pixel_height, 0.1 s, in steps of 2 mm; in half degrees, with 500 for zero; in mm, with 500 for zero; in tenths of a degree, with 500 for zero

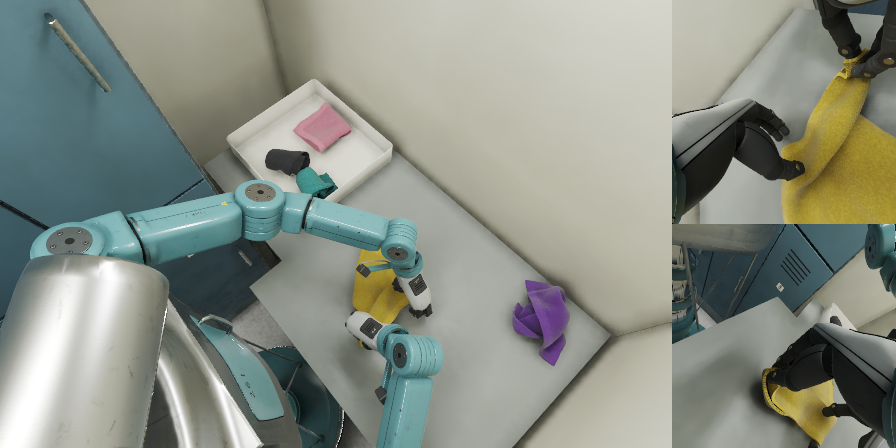R -2 877 139, -2 100 2, -73 -3 68, 0, tips 20 35 126, 21 50 125, 6 46 125. L 104 906 230, -12 98 15, -60 -20 78, 47, tips 15 -16 125, 21 -78 125, 4 -78 125. Base. Camera 1744, -6 90 43, 100 7 0

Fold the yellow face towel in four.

R361334433t499533486i498481490m498490494 L405296421496500496500t500501500i500500500m500500500
